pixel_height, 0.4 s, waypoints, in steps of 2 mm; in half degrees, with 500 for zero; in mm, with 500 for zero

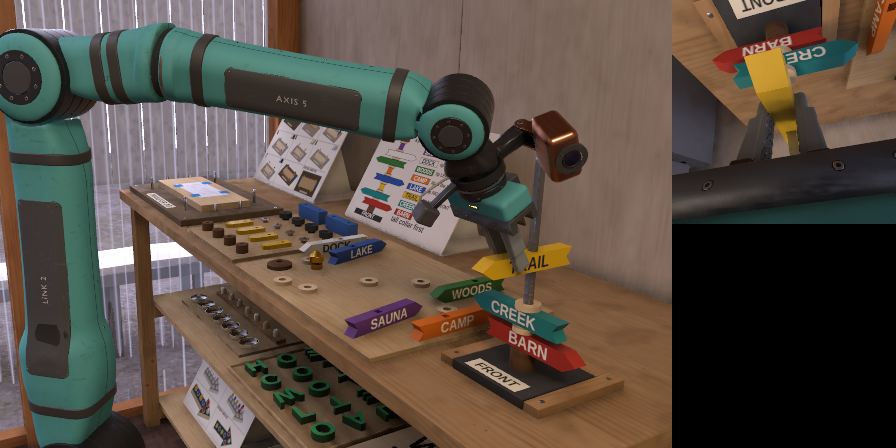R 240 283 897, 43 87 26, -51 -1 86, 21. Camera 1288, 0 26 97, 100 -1 0

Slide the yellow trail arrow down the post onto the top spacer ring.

R507292477500500500479
